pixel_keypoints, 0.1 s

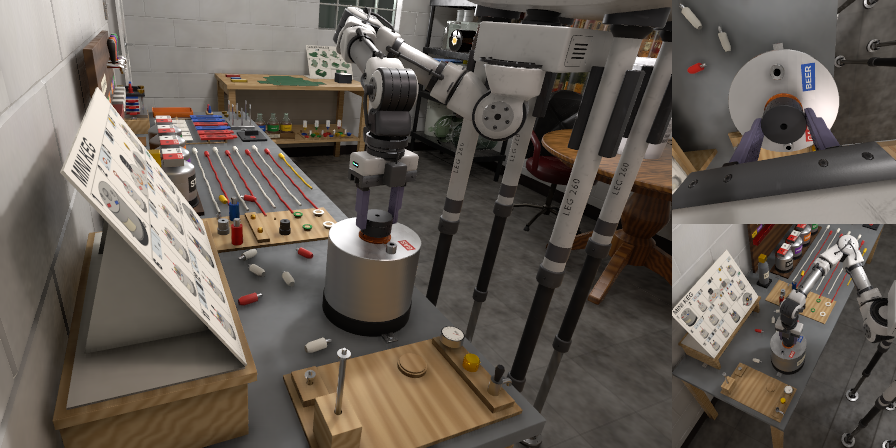R 74 -10 777, -7 90 43, 88 -15 45, 56. Base. Camera 518, 7 -90 -43

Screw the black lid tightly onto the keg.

R548394502519496498560485506 B500500500
